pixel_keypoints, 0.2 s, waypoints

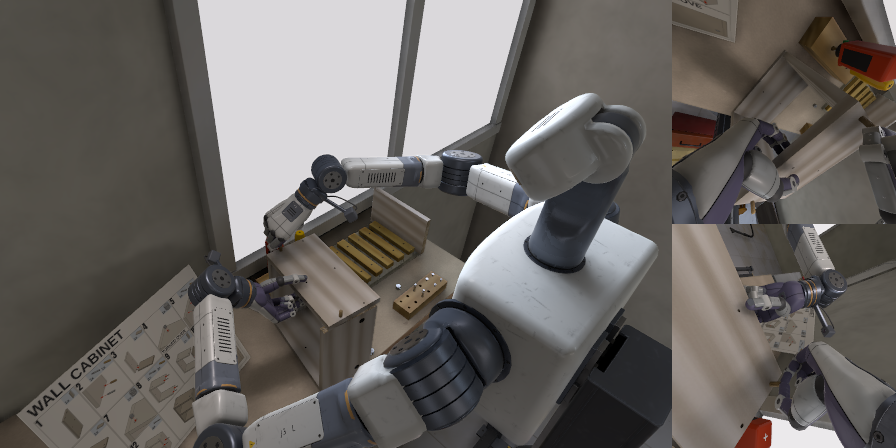R -142 50 1111, -38 52 76, -60 49 -63, 0, tips 17 40 105, 20 50 106, 7 45 63, -11 43 56, -22 42 51. L -79 145 1043, 90 -26 36, 4 -76 -65, 38, tips 15 -20 124, 24 -73 125, 6 -73 126, -10 -40 66, -21 -39 59. Base. Camera 1031, 4 -77 -64

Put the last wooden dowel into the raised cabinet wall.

R456484494444521495438528495t503515492i503487492m500500501r500500500l500500500 L413618502464578499464606503t500500500i500500500m500500500r500500500l500500500 B500500500
